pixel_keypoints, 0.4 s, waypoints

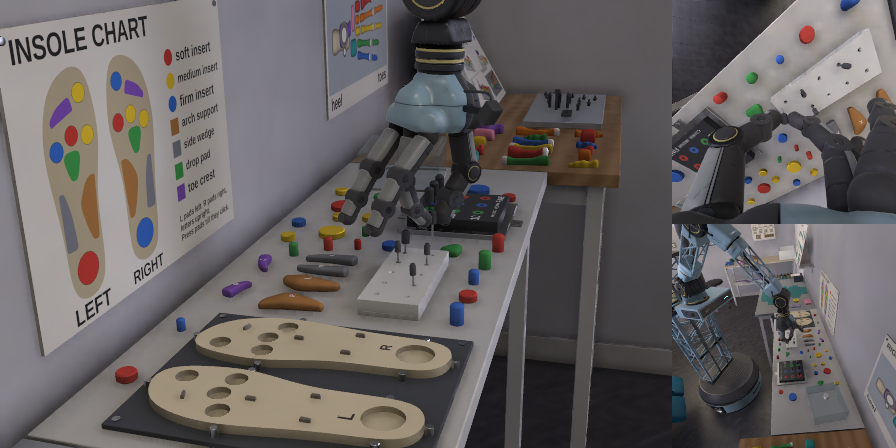R 124 -19 1066, -1 96 29, -85 15 -51, 6, tips 0 -15 176, 30 112 167, 0 14 178, -30 110 168. Base. Camera 1210, -3 -95 -32

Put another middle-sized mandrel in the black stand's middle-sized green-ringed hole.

R610304565612435561600437564t500504499i500498502m500495498r500499500
